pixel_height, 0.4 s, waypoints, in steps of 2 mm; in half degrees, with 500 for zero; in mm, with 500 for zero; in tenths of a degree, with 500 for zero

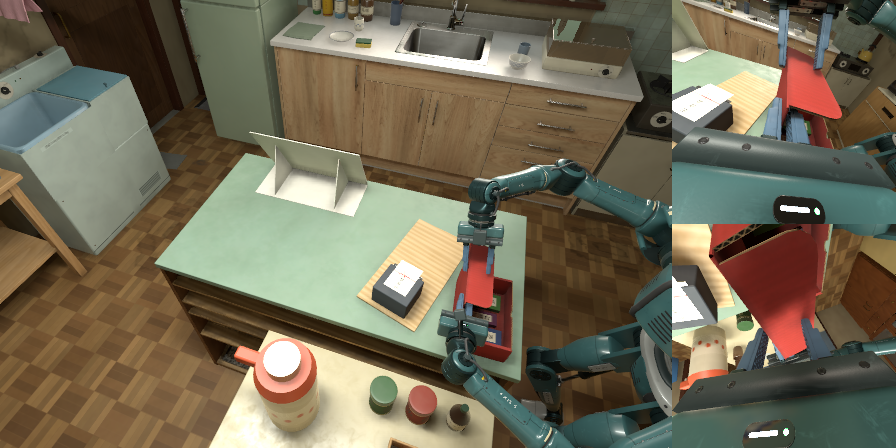R 374 855 621, 0 85 -53, 93 -19 -30, 47. L 333 892 544, 32 19 93, 95 -4 -31, 8. Base. Camera 1945, 0 74 67, 100 1 0

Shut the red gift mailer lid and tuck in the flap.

R476268543499500499499 L466308521491497504526 B500500500
